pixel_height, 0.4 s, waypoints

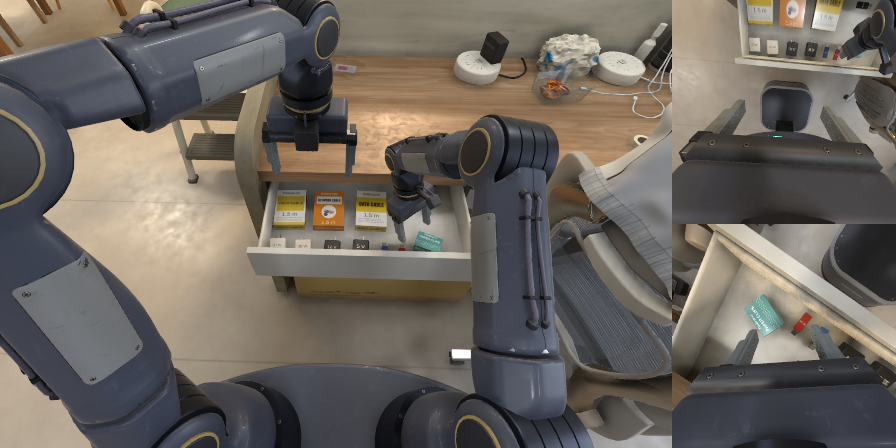R 203 731 489, 24 95 -21, -80 7 -59, 76. L -40 413 399, 0 100 0, 100 0 -3, 110. Camera 829, 0 82 57, 100 0 0

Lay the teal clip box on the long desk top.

R429227082477448485500 L311166415
